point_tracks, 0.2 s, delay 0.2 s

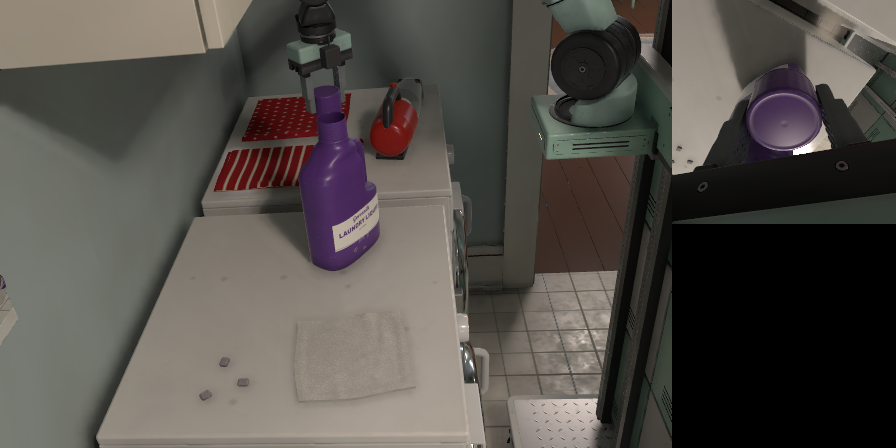R -20 -233 1280, 10 83 55, 82 -38 42, 56. Camera 779, -11 -83 -55
0: (317.4, 37.8, 1.214)
1: (307.7, 106.0, 1.264)
2: (341.1, 93.7, 1.296)

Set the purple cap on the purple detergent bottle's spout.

0: (335.8, 13.9, 1.122)
1: (331.5, 89.1, 1.167)
2: (353.7, 75.6, 1.209)
